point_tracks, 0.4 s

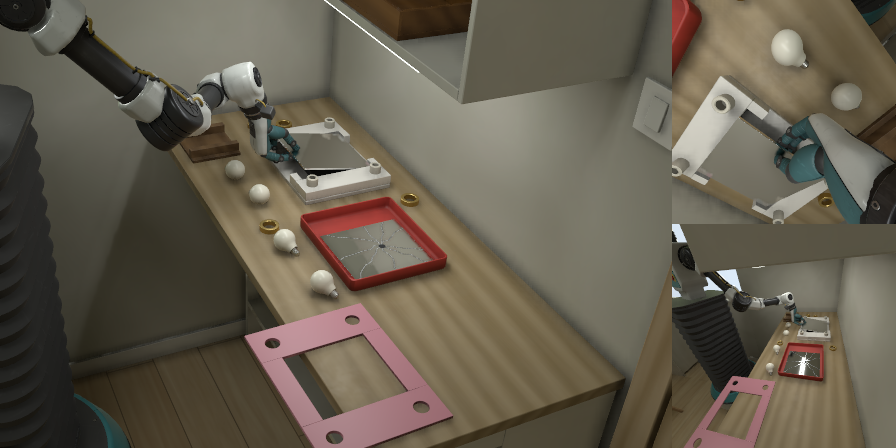R -99 -173 2012, 74 20 64, -47 83 28, 0, tips 17 42 123, 24 56 125, 7 56 125, -10 43 56, -22 42 51. Base. Camera 1033, 6 -83 -55
0: (250.8, 134.6, 1.935)
1: (294.4, 144.8, 2.009)
2: (290.4, 152.2, 2.015)
3: (0.017, 0.042, 0.123)
4: (0.024, 0.056, 0.125)
5: (0.007, 0.056, 0.125)
6: (-0.010, 0.043, 0.056)
7: (-0.022, 0.042, 0.051)
base: (0.000, 0.000, 0.000)

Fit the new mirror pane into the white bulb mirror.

0: (254.7, 133.6, 1.943)
1: (298.6, 145.2, 2.015)
2: (293.5, 153.9, 2.021)
3: (0.017, 0.038, 0.123)
4: (0.025, 0.059, 0.125)
5: (0.007, 0.058, 0.125)
6: (-0.010, 0.042, 0.056)
7: (-0.021, 0.041, 0.051)
